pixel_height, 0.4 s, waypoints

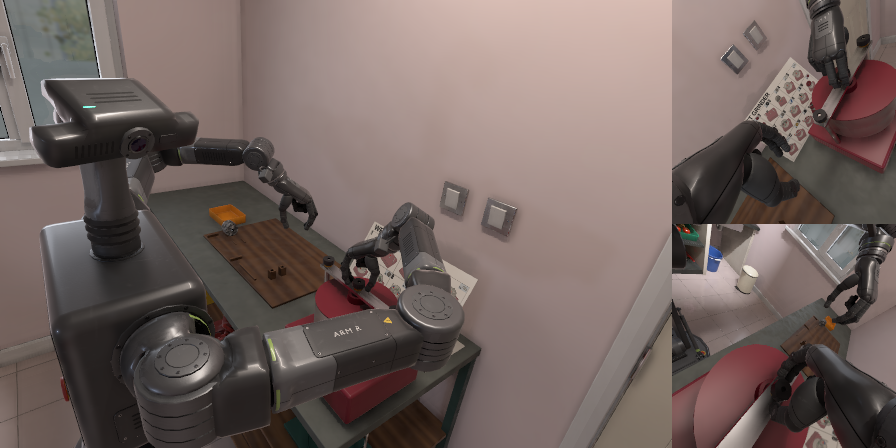R 101 526 781, 0 100 -1, -82 0 57, 38, tips 15 20 124, 24 73 126, 5 72 125, -10 41 58, -22 40 53. L -73 464 959, 0 100 0, -99 0 -15, 41, tips 15 -19 124, 24 -75 126, 7 -75 125, -10 -40 66, -22 -39 60. Base. Camera 812, 4 43 90, 100 -8 0

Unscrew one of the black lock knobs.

R357281286500584501501t500500501i500501500m500501500r500499506l500500504 L295223348500500500499t500500500i500501500m500500500r499500500l501501500 B500500500
